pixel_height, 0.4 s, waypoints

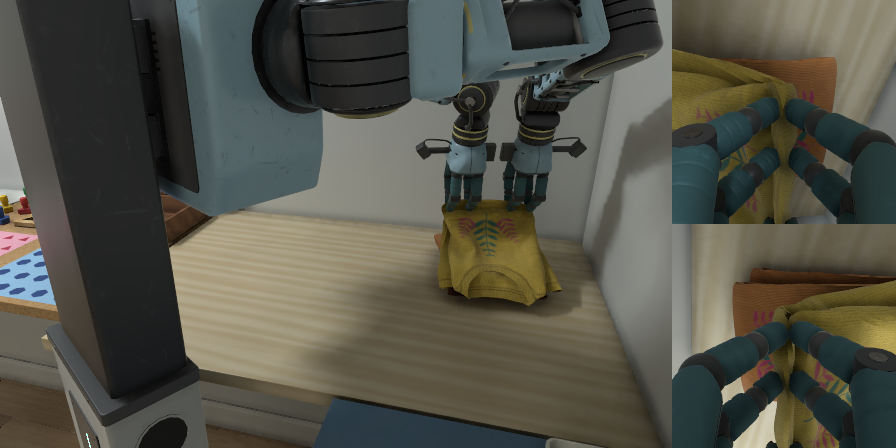R 346 320 881, 1 97 26, -4 26 -97, 0, tips 19 -5 131, 19 11 133, -19 10 132, -19 -7 131. L 232 320 886, 1 97 26, 3 -26 96, 0, tips 19 7 131, 19 -9 132, -19 -9 131, -19 10 132. Base. Camera 465, -1 38 93, 100 2 0

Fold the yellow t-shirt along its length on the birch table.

R516204133503500500500t500530477i500454462m500457464r500542464 L457204132502500500499t500470480i500545462m500542465r500456463 B500500500
